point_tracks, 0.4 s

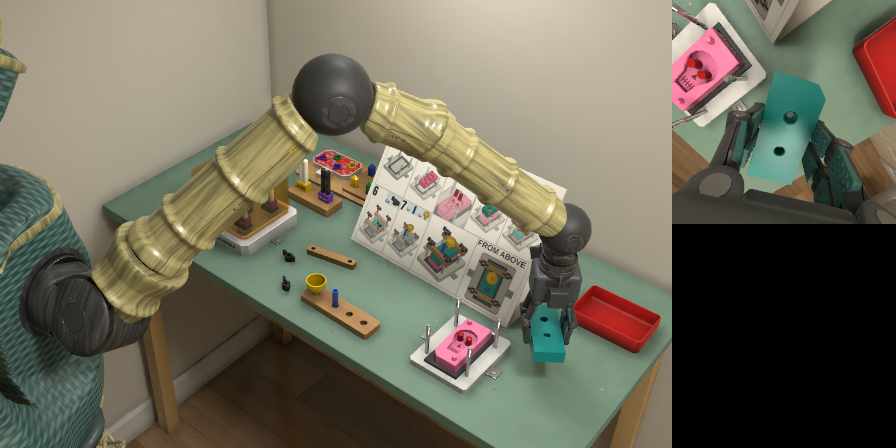R 383 191 1606, 1 79 61, 100 3 -5, 56. Base. Camera 1230, 0 -80 -60
0: (554.1, 277.9, 1.533)
1: (523.7, 326.6, 1.608)
2: (565.5, 328.1, 1.604)
base: (0.000, 0.000, 0.000)

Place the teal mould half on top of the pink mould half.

0: (534.0, 257.2, 1.517)
1: (513.1, 316.2, 1.574)
2: (536.7, 300.5, 1.607)
